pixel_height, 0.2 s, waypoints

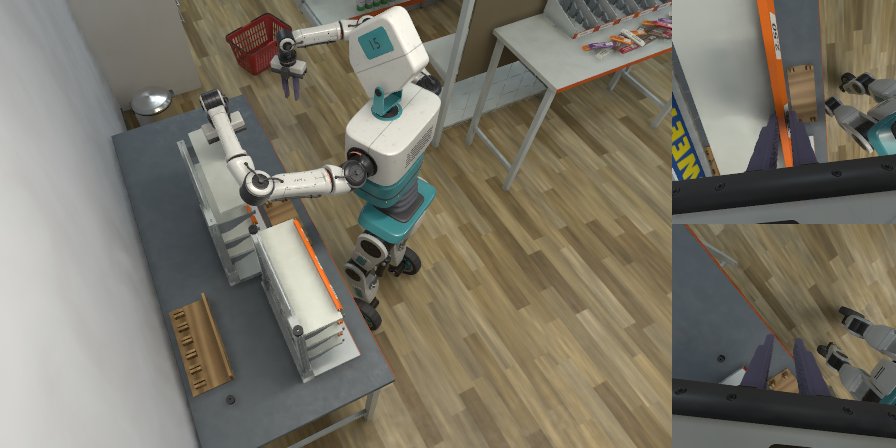R -189 1350 1489, 1 100 0, 94 0 -34, 30. L -356 1259 1096, 8 100 5, 90 -9 42, 16. Base. Camera 1709, -1 84 54, 100 1 0

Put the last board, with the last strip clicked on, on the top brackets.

R291094359 L234160436499500500484
